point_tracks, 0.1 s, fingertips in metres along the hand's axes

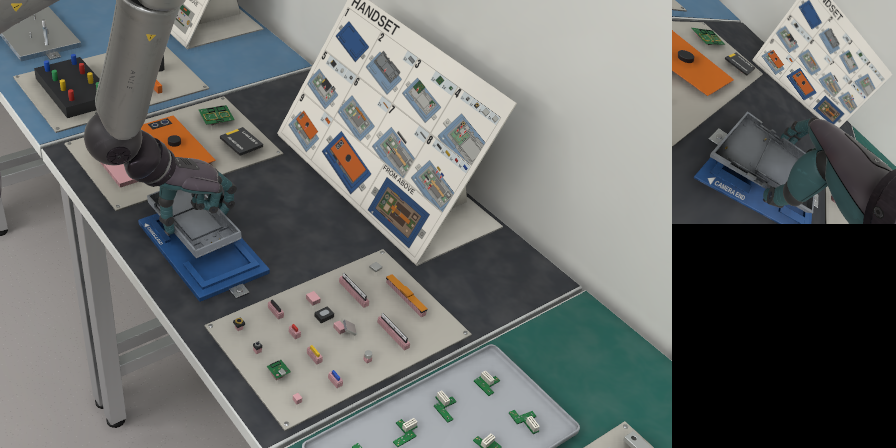R -221 -13 1419, -1 75 66, 81 -38 45, 75, tips 15 2 125, 24 92 126, 6 92 125, -10 42 56, -22 42 51. Base. Camera 979, 7 -76 -64
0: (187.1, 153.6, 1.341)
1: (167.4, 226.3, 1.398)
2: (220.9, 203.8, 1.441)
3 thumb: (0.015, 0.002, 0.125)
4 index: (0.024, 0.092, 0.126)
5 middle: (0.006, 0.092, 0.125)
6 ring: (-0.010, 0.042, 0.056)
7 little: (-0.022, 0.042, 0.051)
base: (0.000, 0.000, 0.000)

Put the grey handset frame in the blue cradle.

0: (195.5, 165.2, 1.330)
1: (180.2, 236.4, 1.391)
2: (225.5, 216.7, 1.426)
3 thumb: (0.015, 0.015, 0.125)
4 index: (0.023, 0.088, 0.126)
5 middle: (0.006, 0.085, 0.125)
6 ring: (-0.010, 0.042, 0.057)
7 little: (-0.021, 0.041, 0.052)
